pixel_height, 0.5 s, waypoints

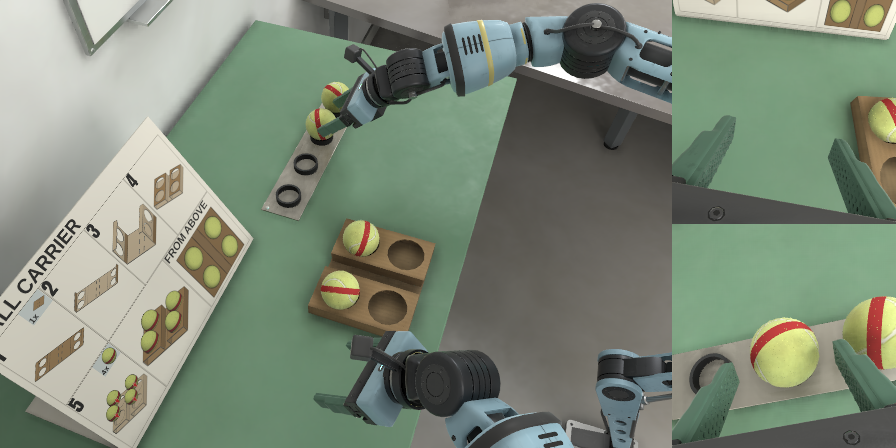R -12 832 898, -66 71 24, 34 -1 94, 80. L 2 773 320, -62 71 34, 50 2 87, 79. Base. Camera 904, 0 80 60, 100 1 0

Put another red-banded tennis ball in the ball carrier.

R321121047500500500500 L340372131 B500500500
